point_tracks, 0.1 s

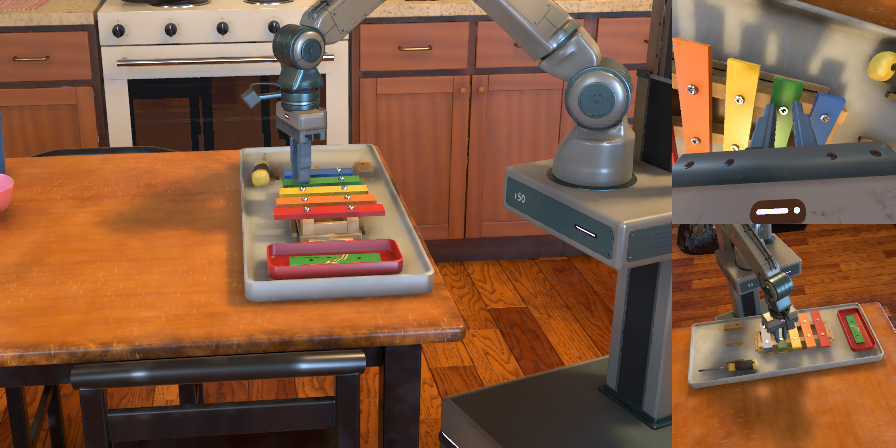R -62 -88 1759, 0 93 36, -41 -32 85, 18. Camera 630, -1 -93 -36
0: (298.8, 106.1, 1.716)
1: (304.1, 175.8, 1.743)
2: (295.9, 169.7, 1.775)

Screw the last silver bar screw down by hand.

0: (298.9, 106.1, 1.716)
1: (302.1, 174.4, 1.750)
2: (298.1, 171.1, 1.768)
